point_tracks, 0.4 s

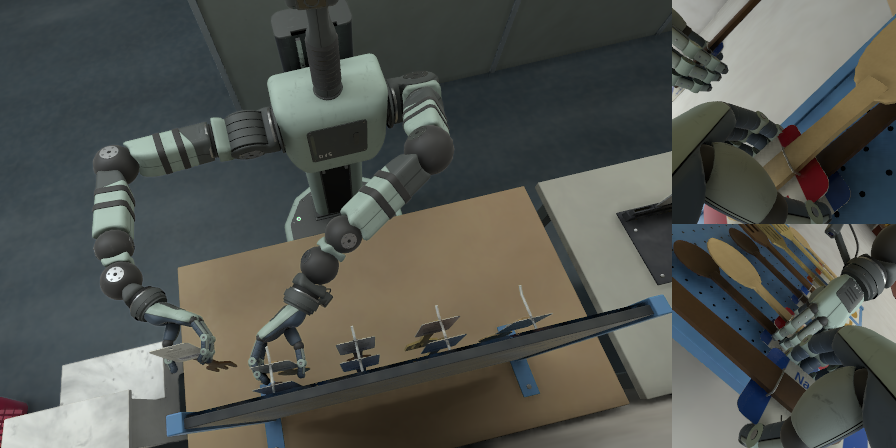R -255 243 721, 27 92 -29, 96 -27 3, 45, tips 12 8 104, 18 68 105, 4 62 104, -11 65 102. L -95 261 705, 17 94 -30, 98 -18 1, 47, tips 13 -6 105, 18 -67 105, 3 -64 105, -10 -65 101. Base. Camera 1044, -7 -41 -91
0: (179.3, 295.0, 0.755)
1: (172.5, 366.0, 0.720)
2: (208.4, 355.5, 0.722)
3: (0.012, 0.008, 0.104)
4: (0.018, 0.068, 0.105)
5: (0.004, 0.062, 0.104)
6: (-0.011, 0.065, 0.102)
10: (271.6, 304.8, 0.741)
11: (299.3, 370.7, 0.706)
12: (261.1, 377.6, 0.705)
13: (0.013, -0.006, 0.105)
14: (0.018, -0.067, 0.105)
15: (0.003, -0.064, 0.105)
16: (-0.010, -0.065, 0.101)
base: (0.000, 0.000, 0.000)

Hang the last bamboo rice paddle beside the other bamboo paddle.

0: (179.3, 294.9, 0.755)
1: (176.5, 364.8, 0.720)
2: (204.3, 356.6, 0.722)
3: (0.013, 0.022, 0.103)
4: (0.017, 0.060, 0.104)
5: (0.004, 0.061, 0.104)
6: (-0.011, 0.062, 0.102)
10: (270.1, 296.3, 0.744)
11: (293.2, 362.3, 0.709)
12: (263.9, 367.6, 0.708)
13: (0.013, -0.019, 0.104)
14: (0.018, -0.057, 0.104)
15: (0.003, -0.063, 0.105)
16: (-0.010, -0.062, 0.101)
